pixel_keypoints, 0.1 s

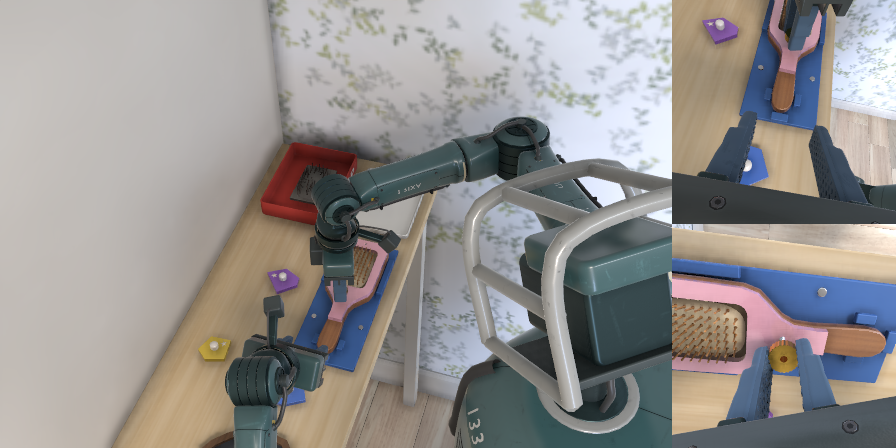R 7 108 1415, 3 69 72, 2 72 -69, 21. L -47 187 1266, 26 -6 96, 95 22 -24, 45. Base. Camera 1170, -4 -68 -73

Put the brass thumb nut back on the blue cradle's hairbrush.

R503523502505588496505601507 L442710500
